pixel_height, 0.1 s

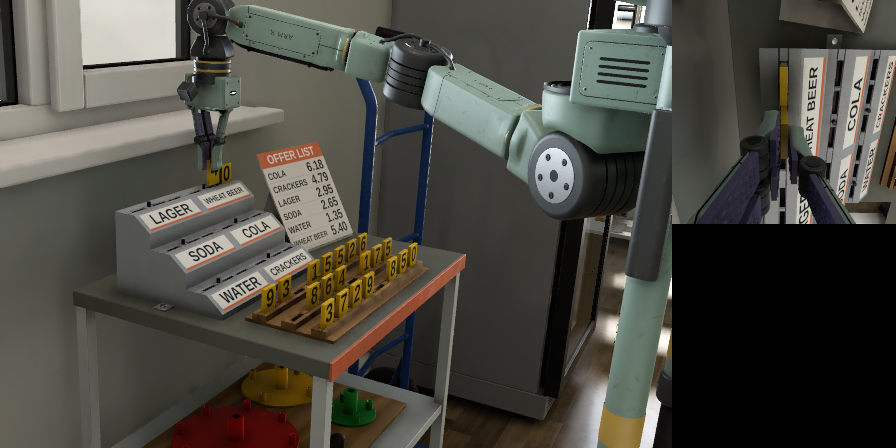R -203 301 1376, 0 100 0, 89 0 -46, 5. Base. Camera 485, 1 28 96, 100 -5 0

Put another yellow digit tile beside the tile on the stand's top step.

R211165171500500500495
